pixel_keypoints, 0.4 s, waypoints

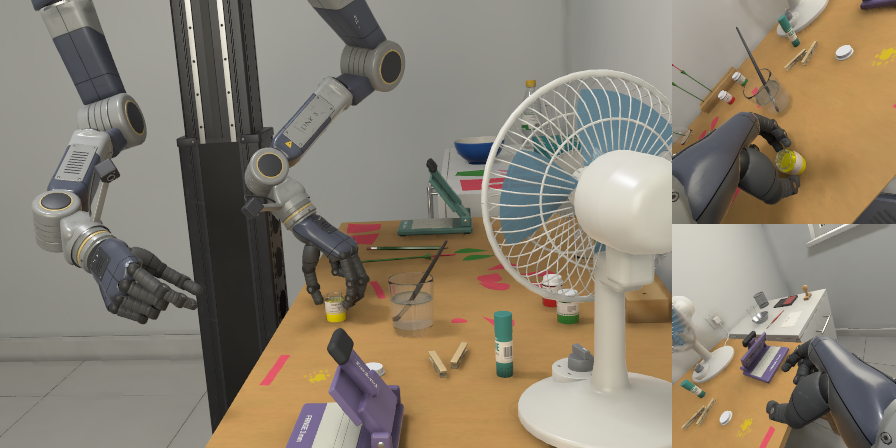R -189 92 1085, 90 41 14, 5 21 -98, 29, tips 15 17 124, 15 77 125, 6 43 74, -10 40 66, -22 39 59. L -3 122 1376, 8 97 22, -90 -3 43, 40, tips 14 -19 124, 24 -74 125, 6 -74 125, -10 -41 63, -22 -40 57. Camera 462, -8 -97 -22

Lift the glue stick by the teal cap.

R267548500356595502352614497t501500501i500499500m500501500r500501499l500500500 L490452475t500500500i500500500m500499500r500500503l500500501
